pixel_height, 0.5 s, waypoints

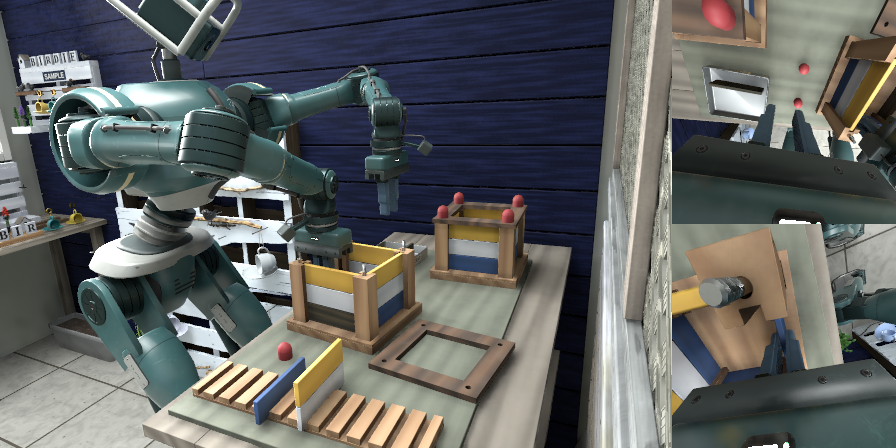R -43 382 917, 0 100 0, -82 0 58, 7. L 103 263 1061, 0 100 1, -58 1 -81, 26. Base. Camera 451, -2 27 96, 100 6 0

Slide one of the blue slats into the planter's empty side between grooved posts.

R325288062500500500519 L388207188500500500500 B500500500
